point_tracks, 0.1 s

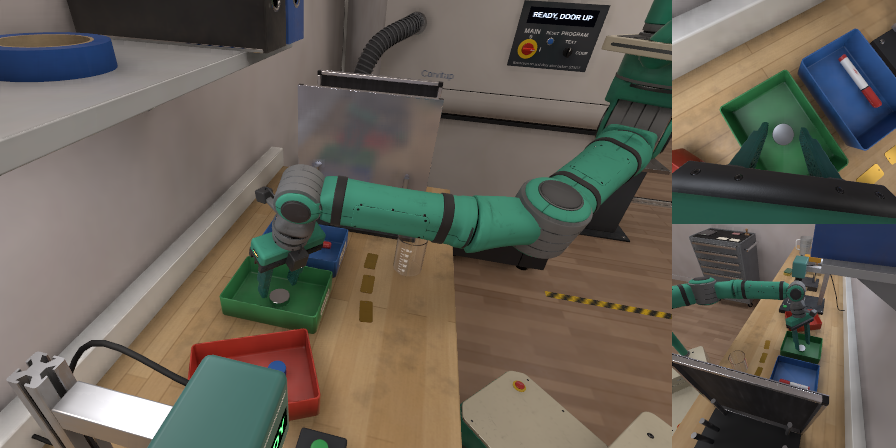R -121 125 786, -24 63 74, 81 -29 51, 58. Camera 588, 4 -83 -55
0: (285.4, 250.2, 0.697)
1: (260.0, 290.3, 0.766)
2: (293.1, 276.3, 0.806)

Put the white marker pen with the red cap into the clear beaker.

0: (286.1, 232.0, 0.693)
1: (260.3, 275.0, 0.760)
2: (292.9, 261.1, 0.802)
